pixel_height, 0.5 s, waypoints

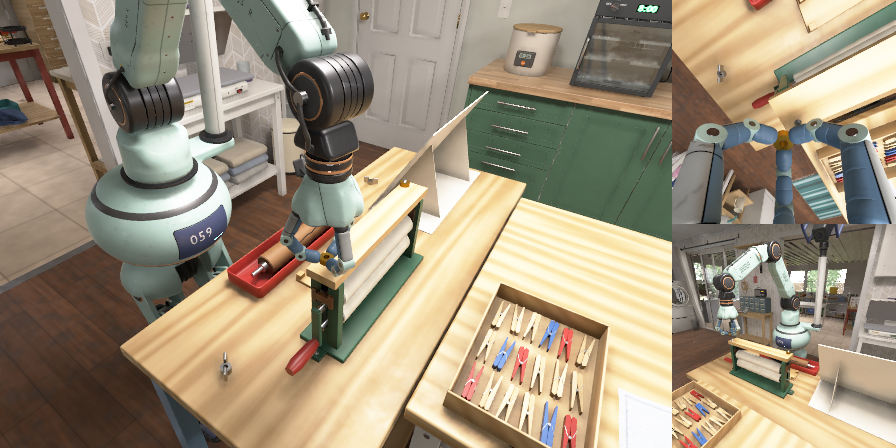R -7 377 426, -1 100 0, 100 1 -4, 15, tips 0 -16 131, 13 7 132, -13 8 132. Base. Camera 598, 1 58 81, 100 -2 0

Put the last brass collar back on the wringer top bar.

R336259215501504500485t500504498i492496494m508495495 B500500500
